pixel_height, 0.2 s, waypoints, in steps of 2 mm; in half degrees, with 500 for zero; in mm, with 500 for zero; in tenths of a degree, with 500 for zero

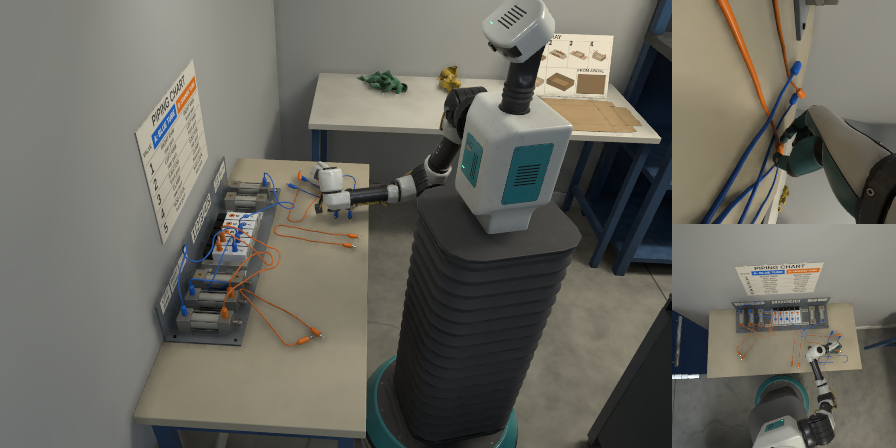R -6 993 1511, 44 60 66, -83 0 56, 7, tips 15 31 124, 15 63 126, 7 43 74, -10 40 66, -21 39 60. Base. Camera 1864, 1 61 79, 100 -2 0

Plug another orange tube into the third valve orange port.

R329181436500500500494t500504500i501494500m499500500r500500500l500500500 B500500500
